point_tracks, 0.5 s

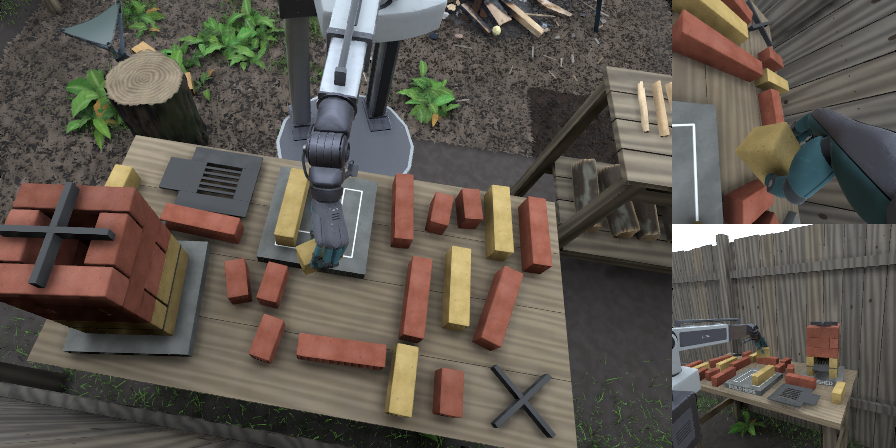R -34 59 878, -41 57 71, 48 80 -36, 45, tips 16 18 122, 21 78 123, 4 78 123, -13 77 119, -27 76 107. Base. Camera 990, 4 -44 -90
0: (343.1, 218.3, 0.793)
1: (313.0, 237.9, 0.890)
2: (326.7, 262.1, 0.866)
3: (0.016, 0.018, 0.122)
4: (0.021, 0.078, 0.123)
5: (0.004, 0.078, 0.123)
6: (-0.013, 0.077, 0.119)
7: (-0.027, 0.076, 0.107)
base: (0.000, 0.000, 0.000)

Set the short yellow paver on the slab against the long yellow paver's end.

0: (349.5, 203.3, 0.786)
1: (321.6, 218.9, 0.889)
2: (324.3, 239.3, 0.868)
3: (0.015, 0.044, 0.114)
4: (0.021, 0.062, 0.121)
5: (0.004, 0.071, 0.121)
6: (-0.013, 0.074, 0.119)
